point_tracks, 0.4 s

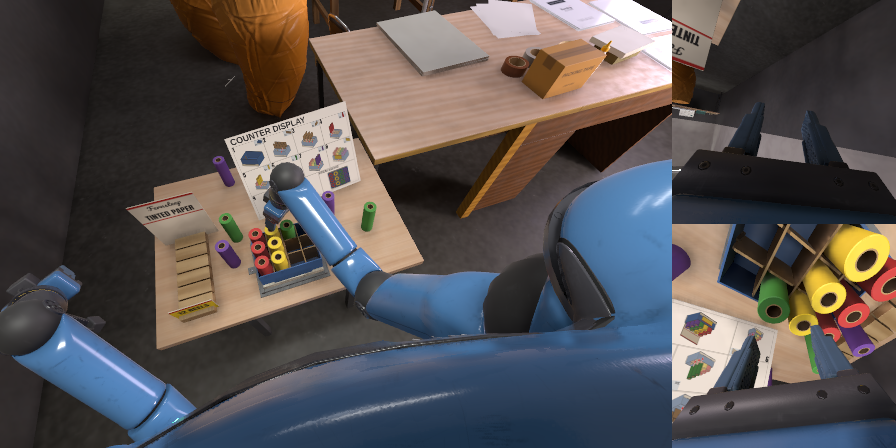R -171 -21 841, -28 35 89, -48 76 -45, 63. L -581 120 587, -62 -13 77, -63 67 -40, 47. Base. Camera 1755, 0 -51 -86
0: (281.2, 198.2, 0.734)
1: (284.6, 205.6, 0.860)
2: (268.5, 226.8, 0.823)
10: (40.3, 301.4, 0.494)
11: (33.4, 294.2, 0.573)
12: (67.0, 269.7, 0.600)
base: (0.000, 0.000, 0.000)

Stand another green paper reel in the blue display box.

0: (242.5, 195.8, 0.735)
1: (252.4, 201.7, 0.862)
2: (232.1, 220.9, 0.827)
10: (40.0, 301.4, 0.494)
11: (33.3, 294.2, 0.574)
12: (66.8, 269.7, 0.600)
